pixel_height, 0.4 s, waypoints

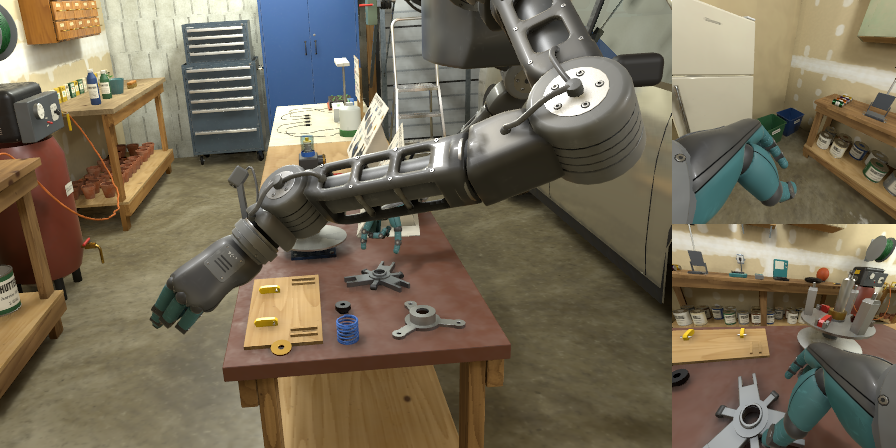R 78 628 1524, -20 89 -41, -90 0 43, 52, tips 15 1 125, 15 92 125, 7 43 74, -10 40 66. L -240 379 730, -59 74 31, 46 0 89, 11, tips 15 -28 124, 15 -65 126, 6 -43 74, -10 -41 66. Base. Camera 704, -2 34 94, 100 6 0

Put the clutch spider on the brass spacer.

R383250065500488500501t500500500m500500500r500500500 L169313325500500500499t500500500i501500500m500500500r500500500 B500500500
